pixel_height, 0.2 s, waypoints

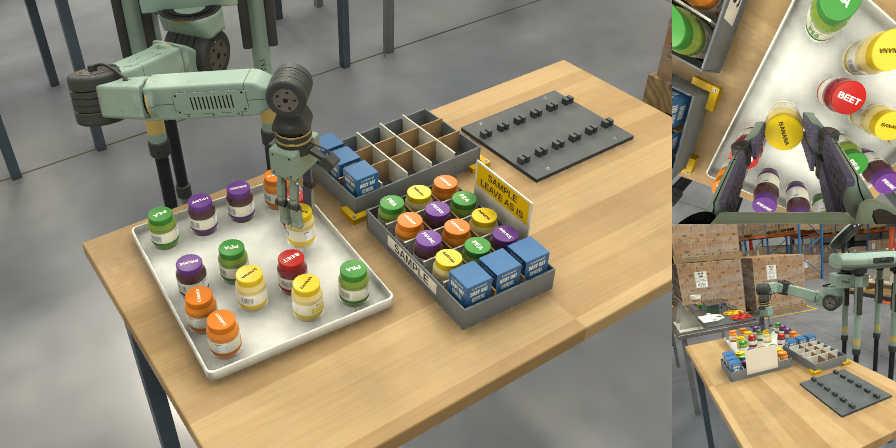R -103 898 1153, 0 100 0, -51 0 -86, 46. Base. Camera 1009, -3 63 78, 100 4 0

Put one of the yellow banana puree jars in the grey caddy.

R301182158500497500492 B500500500
